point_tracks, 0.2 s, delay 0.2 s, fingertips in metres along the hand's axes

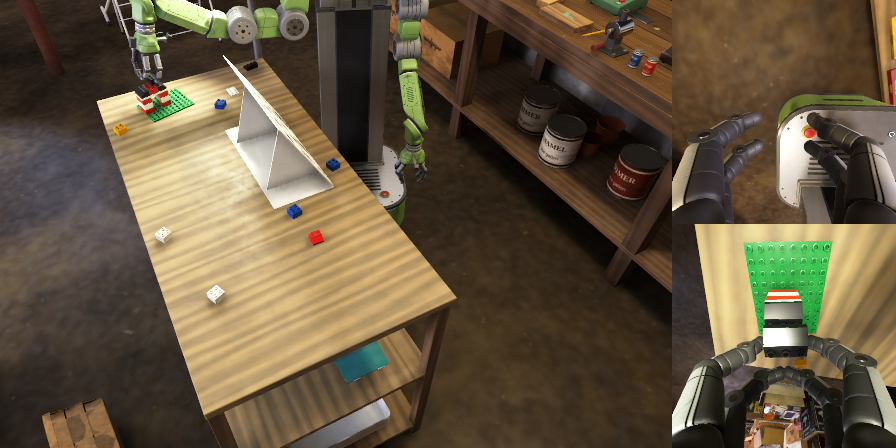R -634 -494 1762, -18 79 59, 67 54 -52, 41, tips 18 -26 146, 18 31 146, -18 5 140, -18 -5 140. L 297 -188 2117, 2 68 73, -100 5 -2, 49, tips 18 33 146, 18 -33 146, -18 -33 146, -18 33 146. Base. Camera 1865, -2 -68 -73
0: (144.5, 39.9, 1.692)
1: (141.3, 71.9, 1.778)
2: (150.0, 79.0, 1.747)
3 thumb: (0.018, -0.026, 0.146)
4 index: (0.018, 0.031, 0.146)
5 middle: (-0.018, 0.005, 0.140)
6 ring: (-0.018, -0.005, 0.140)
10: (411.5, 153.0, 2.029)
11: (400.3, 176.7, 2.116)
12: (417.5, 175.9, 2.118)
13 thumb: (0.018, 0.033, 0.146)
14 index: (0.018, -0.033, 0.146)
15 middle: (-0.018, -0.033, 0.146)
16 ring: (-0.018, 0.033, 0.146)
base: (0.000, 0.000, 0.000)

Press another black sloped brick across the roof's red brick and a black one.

0: (144.8, 41.4, 1.695)
1: (142.8, 74.1, 1.778)
2: (149.3, 79.5, 1.754)
3 thumb: (0.018, 0.006, 0.132)
4 index: (0.018, -0.015, 0.125)
5 middle: (-0.018, -0.014, 0.129)
6 ring: (-0.018, 0.015, 0.128)
10: (411.6, 153.1, 2.029)
11: (400.3, 176.8, 2.116)
12: (417.5, 175.9, 2.118)
